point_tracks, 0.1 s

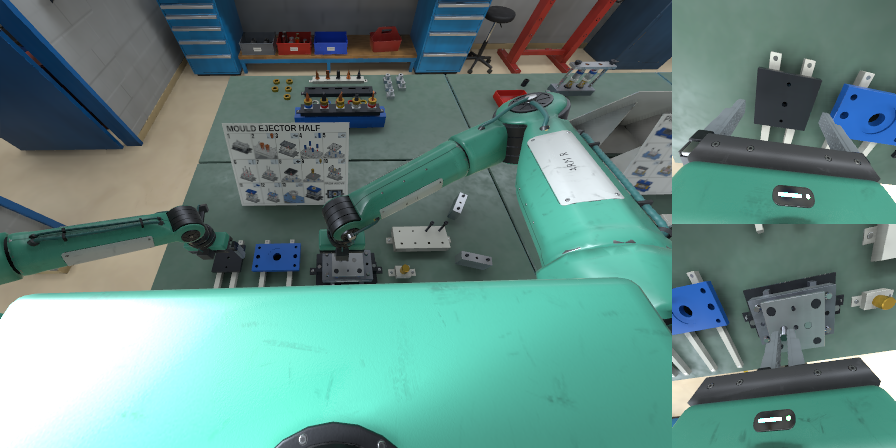R 15 91 643, 0 49 87, 100 -2 1, 10. L -367 101 733, 1 49 87, 100 -3 0, 110. Base. Head -2 61. Camera 752, 0 -48 -88
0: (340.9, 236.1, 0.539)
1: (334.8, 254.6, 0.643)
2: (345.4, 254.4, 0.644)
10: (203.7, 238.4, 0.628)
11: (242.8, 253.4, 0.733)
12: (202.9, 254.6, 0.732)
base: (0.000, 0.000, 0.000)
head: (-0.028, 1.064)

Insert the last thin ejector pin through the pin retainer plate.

0: (340.9, 237.1, 0.544)
1: (336.6, 255.3, 0.648)
2: (343.6, 255.1, 0.648)
10: (203.7, 238.4, 0.628)
11: (242.8, 253.4, 0.733)
12: (203.0, 254.6, 0.732)
